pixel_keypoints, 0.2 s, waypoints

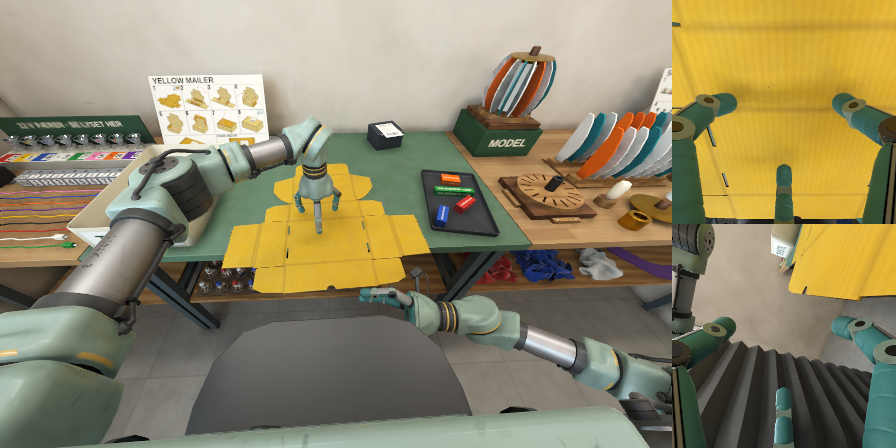R 65 190 492, -99 -4 10, 3 81 58, 100, tips 0 -58 147, 50 29 147, -50 29 147. L -52 -27 669, 0 67 74, 82 -42 38, 100, tips 0 58 147, 50 -28 147, -51 -29 146. Base. Camera 1330, 0 -67 -74

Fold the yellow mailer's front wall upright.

R584633502530599498527650505i500501500m500500500 L479436501499472503462498498t500500501i500500500m500500500 B500500500
